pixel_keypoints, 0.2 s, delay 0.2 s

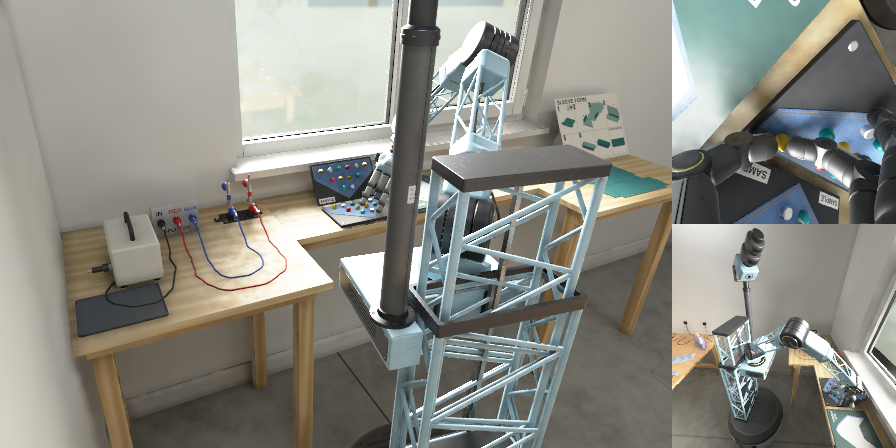R 157 -95 1837, -30 86 41, -36 30 -89, 8, tips 0 -18 158, 30 96 175, 0 13 161, -30 95 176. Base. Camera 773, 3 -89 -46

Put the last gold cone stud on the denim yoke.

R553412498543456501540460496t500497500i500501501m500504500r500500500 B500500500
